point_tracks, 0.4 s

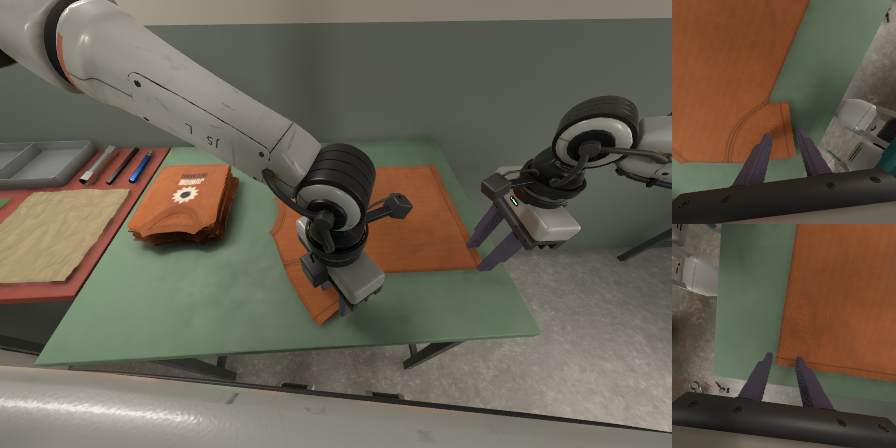R 285 59 462, 0 62 79, -6 -78 62, 42. L 1 127 414, 0 62 79, 58 64 -50, 45. Base. Head 5 52. Camera 1236, 0 -62 -79
0: (516.2, 213.2, 0.368)
1: (486.6, 267.0, 0.443)
2: (472.6, 239.8, 0.481)
10: (335.6, 261.9, 0.320)
11: (346.4, 310.0, 0.398)
12: (325.2, 280.6, 0.431)
base: (0.000, 0.000, 0.000)
head: (0.086, 0.908)

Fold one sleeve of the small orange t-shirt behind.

0: (508.3, 221.6, 0.386)
1: (481.0, 271.8, 0.461)
2: (468.0, 245.2, 0.500)
10: (336.9, 267.3, 0.335)
11: (347.1, 312.5, 0.413)
12: (326.6, 284.0, 0.446)
head: (0.083, 0.908)
